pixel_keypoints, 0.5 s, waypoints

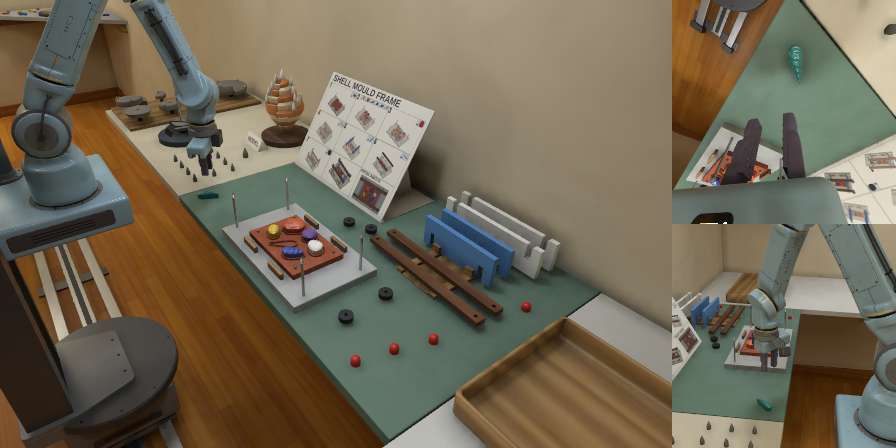R -331 -152 1229, -1 83 55, 5 -55 83, 26. Base. Camera 657, 0 -84 -55

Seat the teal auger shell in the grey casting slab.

R359358545364427543368415541
